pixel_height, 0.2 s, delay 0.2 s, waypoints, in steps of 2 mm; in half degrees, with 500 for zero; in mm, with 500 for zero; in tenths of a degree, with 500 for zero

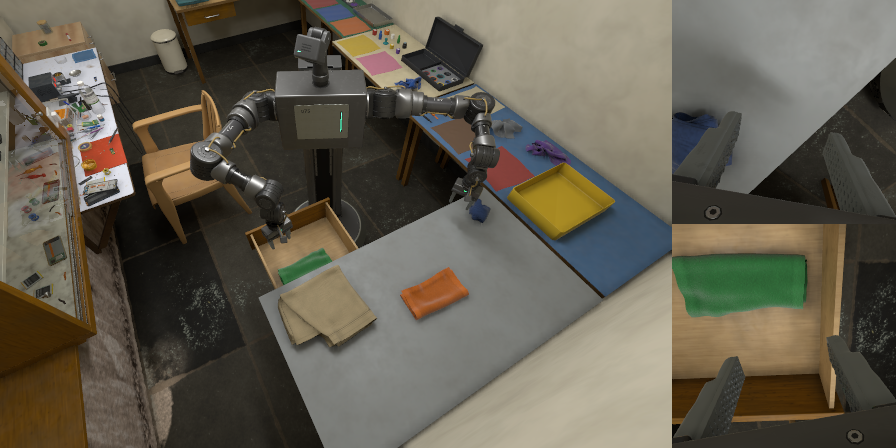R -218 1129 686, 0 100 0, -77 0 -64, 66. L 564 1141 896, -1 100 1, -84 -1 54, 66. Base. Camera 2038, 1 83 56, 100 -1 0

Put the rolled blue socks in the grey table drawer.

R280240455500507500500 L469202445500502499500 B500500500
